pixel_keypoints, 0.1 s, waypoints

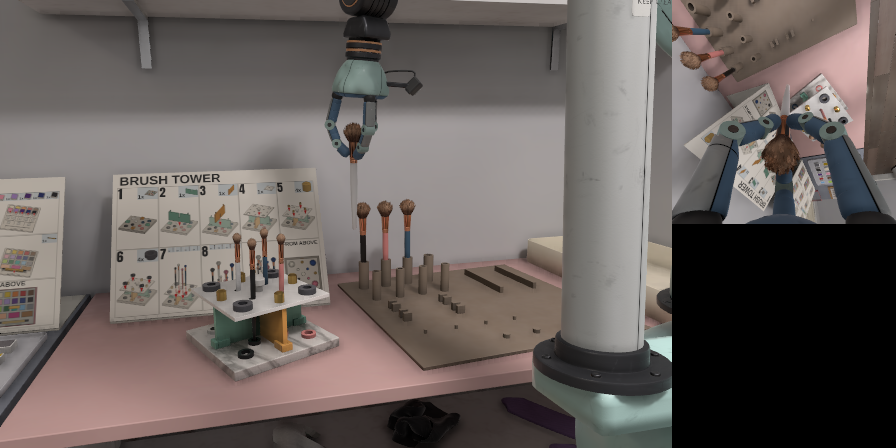R 33 -129 886, -8 96 27, -60 17 -78, 11, tips 0 -13 146, 11 6 147, -13 8 146. Base. Camera 369, -2 -98 -20

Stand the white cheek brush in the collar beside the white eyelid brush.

R495266479493375473486376481t500510495i487492492m512493493 B500500500
